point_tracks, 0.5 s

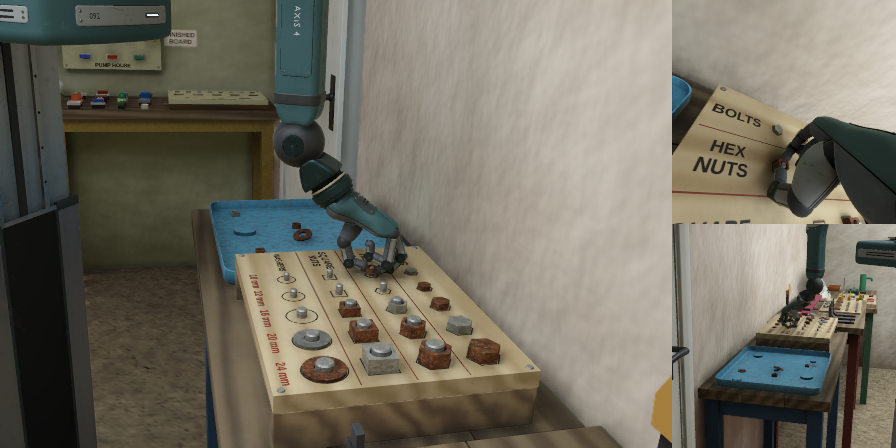R 55 79 1050, -2 93 36, 97 11 -23, 5, tips 18 32 106, 18 60 108, 7 45 65. Base. Camera 486, 5 -95 -32
0: (373.8, 201.0, 1.006)
1: (362.7, 272.9, 1.053)
2: (378.6, 274.9, 1.047)
3: (0.018, 0.032, 0.106)
4: (0.018, 0.060, 0.108)
5: (0.007, 0.045, 0.065)
base: (0.000, 0.000, 0.000)

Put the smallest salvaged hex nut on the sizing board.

0: (371.8, 206.7, 1.003)
1: (363.9, 276.7, 1.056)
2: (377.2, 278.7, 1.050)
3: (0.018, 0.033, 0.105)
4: (0.018, 0.056, 0.107)
5: (0.007, 0.045, 0.064)
